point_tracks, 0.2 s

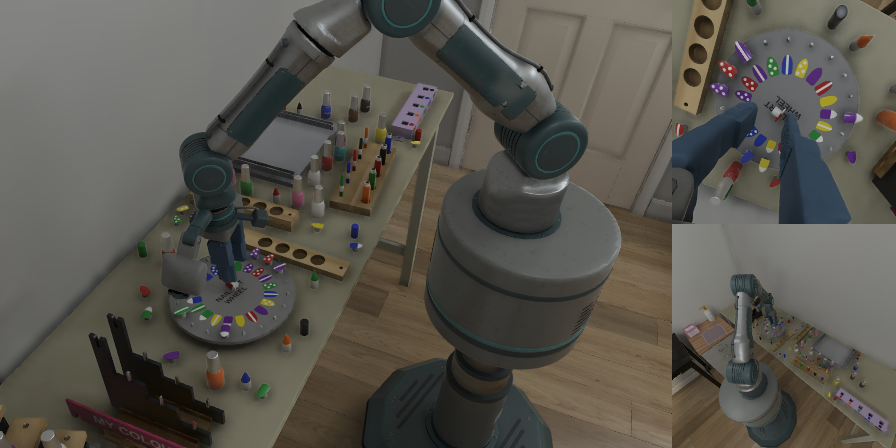R -195 89 1103, 2 73 68, -24 67 -70, 34. Base. Camera 1672, 5 -76 -64
0: (217.5, 223.8, 1.021)
1: (233.1, 261.2, 1.122)
2: (222.1, 283.0, 1.083)
base: (0.000, 0.000, 0.000)

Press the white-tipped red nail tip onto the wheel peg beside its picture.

0: (215.0, 228.8, 1.018)
1: (230.9, 262.9, 1.122)
2: (230.7, 285.4, 1.085)
